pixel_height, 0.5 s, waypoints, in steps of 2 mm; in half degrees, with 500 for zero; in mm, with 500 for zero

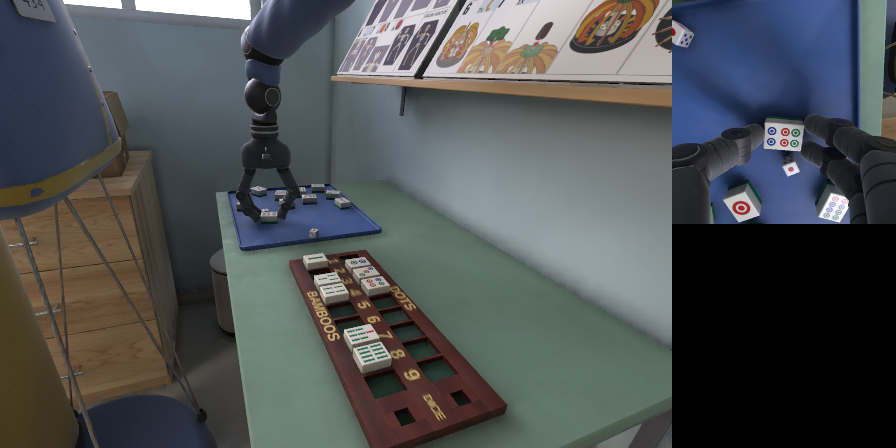R -153 308 771, 0 100 0, -99 0 -14, 38, tips 0 -31 177, 15 29 178, -15 28 178. Camera 1141, 1 40 92, 100 -3 0

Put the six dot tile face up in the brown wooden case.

R271198434500499500483t500506498i500494499m500495499
